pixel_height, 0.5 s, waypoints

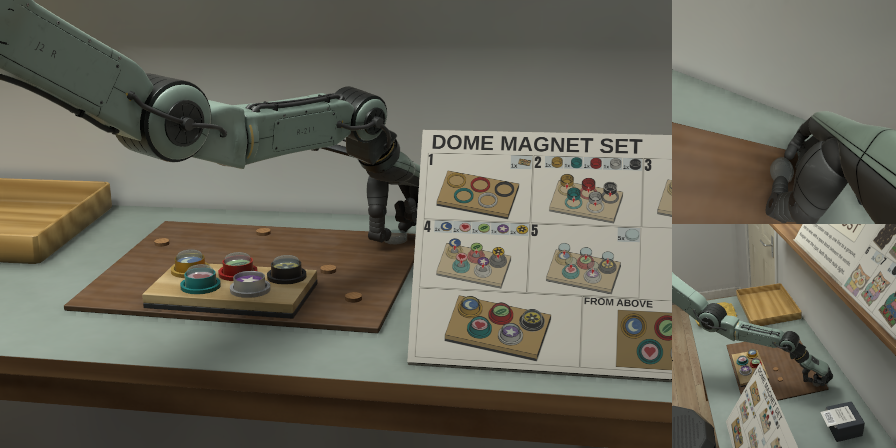R 78 606 1703, -1 100 0, 62 1 78, 17, tips 23 30 129, 23 81 130, 8 52 85, -13 48 76. Base. Camera 622, -1 32 95, 100 3 0

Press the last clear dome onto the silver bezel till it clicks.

R382220052500500500485t500507498i501492497m500500493r500501495 B500500500
